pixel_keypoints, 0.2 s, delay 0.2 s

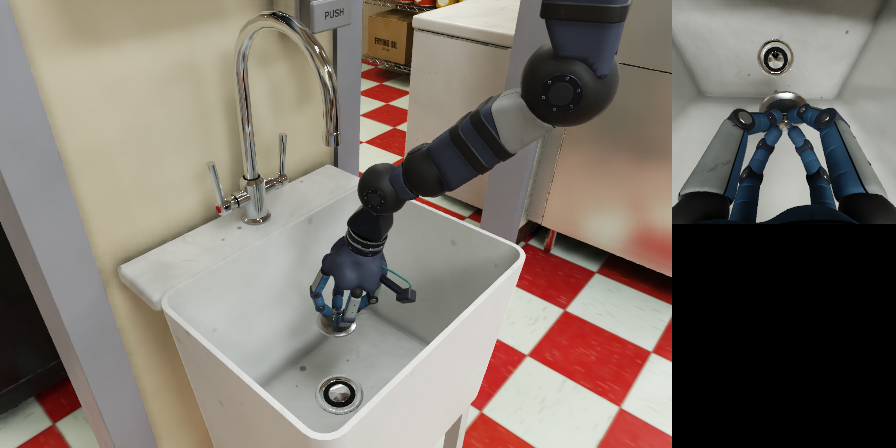R 5 144 861, -24 76 60, -96 -12 -23, 15, tips 0 -14 147, 16 0 147, 0 17 146, -14 0 146. Base. Camera 1364, -1 -83 -56

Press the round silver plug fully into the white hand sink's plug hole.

R521583531508656526497655530t500514493i481499490m500481490r517502490 B500500500
